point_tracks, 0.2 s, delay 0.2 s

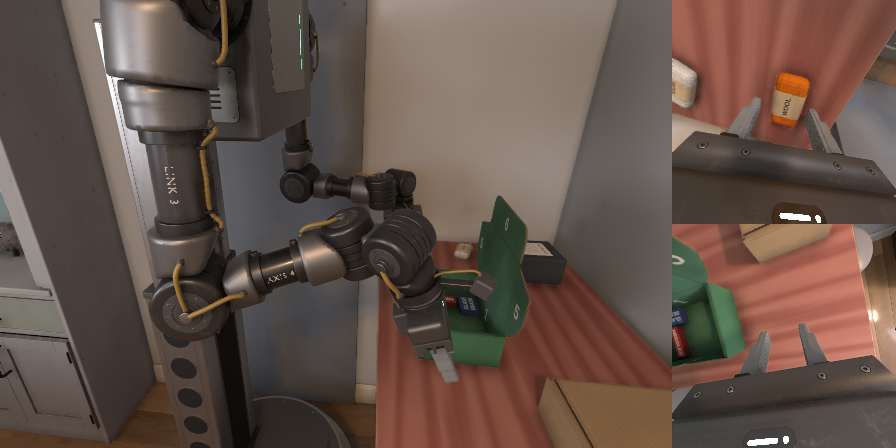R 166 201 522, 41 83 37, -16 47 -87, 40. L 217 61 1092, 19 86 48, -97 11 20, 63. Base. Camera 513, 0 -92 -38
0: (420.7, 297.4, 0.478)
1: (444.5, 342.8, 0.549)
2: (449.2, 375.6, 0.496)
10: (401.2, 208.7, 1.035)
11: (391.7, 243.9, 1.101)
12: (418.8, 241.4, 1.084)
base: (0.000, 0.000, 0.000)

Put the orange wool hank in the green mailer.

0: (420.8, 297.2, 0.478)
1: (444.5, 342.7, 0.549)
2: (449.2, 375.4, 0.496)
10: (400.6, 214.1, 1.042)
11: (390.9, 248.8, 1.108)
12: (418.5, 246.3, 1.091)
